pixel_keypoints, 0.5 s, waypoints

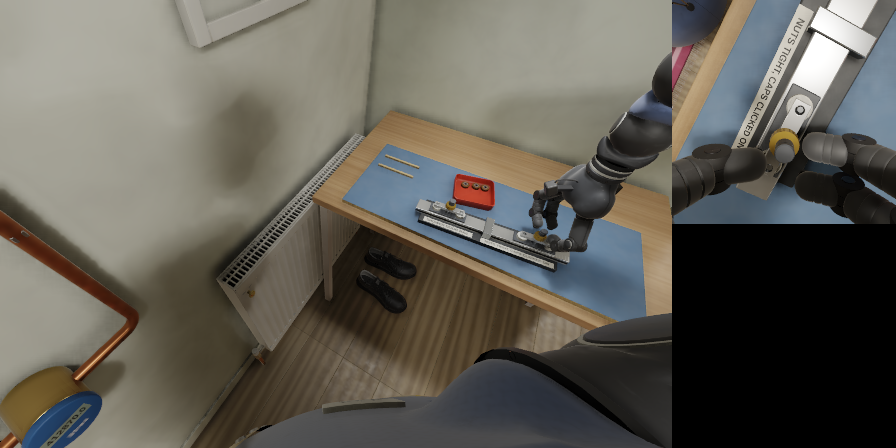R 476 21 655, -1 63 78, 7 -78 62, 22, tips 0 -24 159, 15 22 161, -15 19 159. Base. Camera 607, 1 -62 -78

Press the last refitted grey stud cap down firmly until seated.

R744455494713524492704499498t500499500i500500500m500502500 B500500500
